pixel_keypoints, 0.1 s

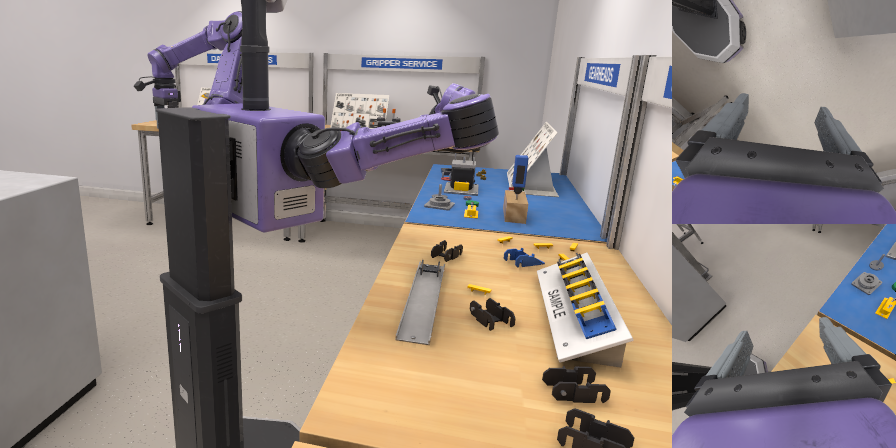R 220 -223 1489, -38 36 85, 87 -18 47, 94. L -551 -318 1743, -2 95 30, -63 -25 74, 94. Base. Camera 537, 2 -95 -30

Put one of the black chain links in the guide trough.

R600346500561383500593376500 L329298500 B551500500
